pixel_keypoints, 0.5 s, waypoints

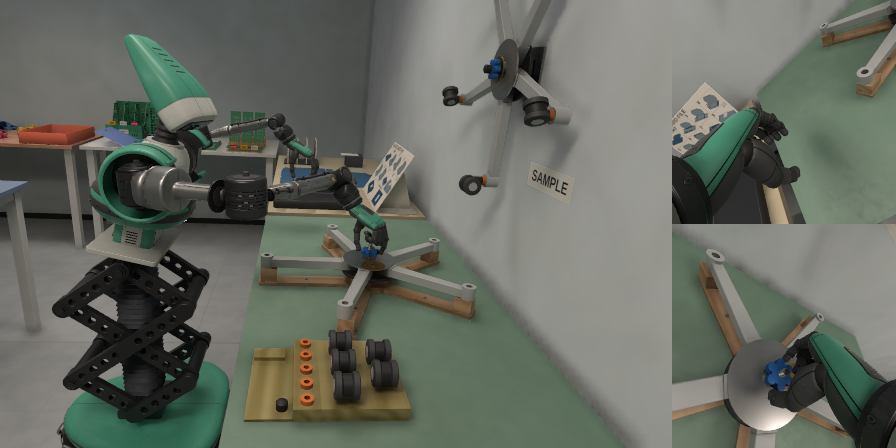R 98 71 1339, -6 95 31, 96 14 -23, 32, tips 16 14 124, 15 80 125, 6 43 74, -10 41 65, -22 39 60. L -129 -188 1787, -5 95 31, -100 -6 0, 53, tips 15 -13 125, 21 -80 126, 4 -80 125, -13 -80 121, -28 -82 109. Base. Camera 590, 6 -95 -31

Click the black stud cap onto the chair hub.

R530469439517528445538535438t500500500i500500500m500500500r500499501l500500500 L467379500t500500500i500500500m500500500r500500500l500500500
